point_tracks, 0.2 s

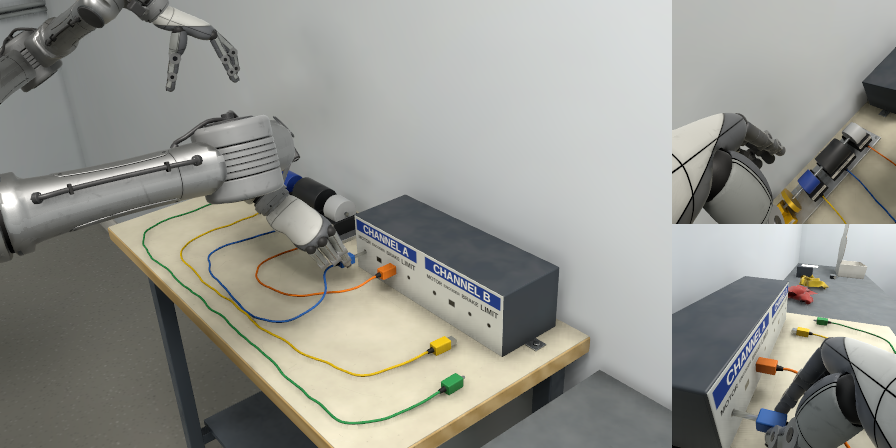R 9 60 1299, 51 62 59, 50 35 -79, 5, tips 16 34 135, 17 62 136, 7 48 69, -11 46 61. L -256 -275 1416, 8 89 46, -93 23 -29, 104, tips 9 10 133, 25 -112 135, 7 -113 135, -11 -113 131. Camera 703, -8 -88 -46
0: (303.6, 214.4, 1.227)
1: (336.6, 254.7, 1.309)
2: (343.9, 260.2, 1.289)
3: (0.016, 0.034, 0.135)
4: (0.017, 0.062, 0.136)
5: (0.007, 0.048, 0.069)
6: (-0.011, 0.046, 0.061)
10: (190.8, 15.6, 1.361)
11: (169.3, 85.0, 1.398)
12: (232.6, 73.5, 1.434)
13: (0.009, 0.010, 0.133)
14: (0.025, -0.112, 0.135)
15: (0.007, -0.113, 0.135)
16: (-0.011, -0.113, 0.131)

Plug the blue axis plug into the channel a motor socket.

0: (304.8, 214.2, 1.228)
1: (338.5, 254.9, 1.307)
2: (344.3, 259.3, 1.291)
3: (0.016, 0.044, 0.133)
4: (0.019, 0.052, 0.133)
10: (190.7, 15.6, 1.361)
11: (169.3, 85.0, 1.398)
12: (232.6, 73.5, 1.434)
